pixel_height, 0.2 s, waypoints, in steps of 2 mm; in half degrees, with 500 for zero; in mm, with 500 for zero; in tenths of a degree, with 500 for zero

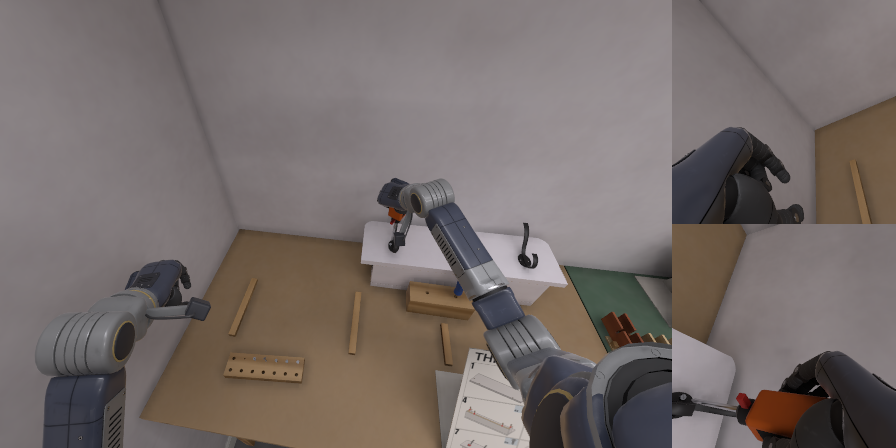R 174 543 599, 39 78 49, -80 2 60, 36, tips 14 20 124, 20 71 125, 4 71 125, -13 69 122, -28 66 109. L -293 492 293, -5 97 25, 20 26 -95, 13, tips 15 -27 124, 15 -67 126, 6 -43 74, -10 -41 66, -22 -39 60. Base. Camera 1708, 0 71 70, 100 0 0

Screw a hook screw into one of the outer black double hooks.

R396208585506500497485t501539486i500478493m500489497r501494498l500500500 L184293608500500500501t500500500i500500500m500500500r500500500l500500500 B500500500
